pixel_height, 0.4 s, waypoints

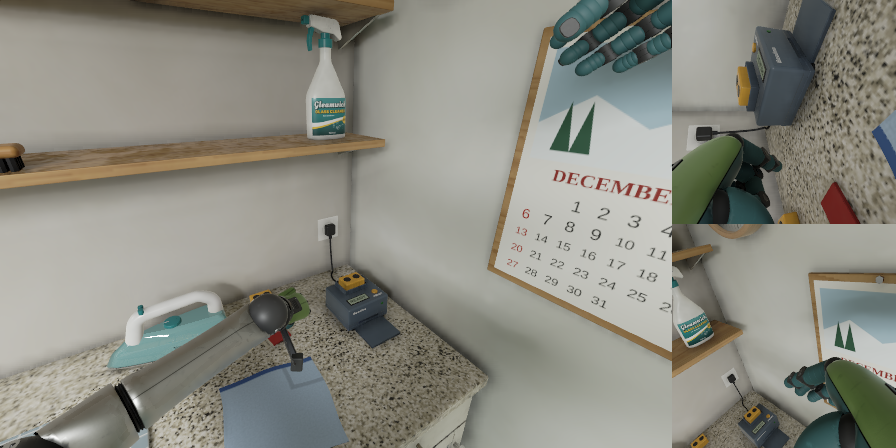R 176 -42 259, -61 67 43, 55 -3 83, 96, tips 15 -12 123, 21 106 124, 4 106 125, -13 107 122, -28 104 102. L -129 521 587, -45 75 49, -73 0 -68, 64, tips 15 8 124, 15 -99 126, 6 -44 74, -10 -40 66, -21 -39 60. Camera 607, 0 40 92, 100 0 0

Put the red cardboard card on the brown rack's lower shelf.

R571032649 L276332022501502500499t500500500i500498500m500500500r500500500l500500500
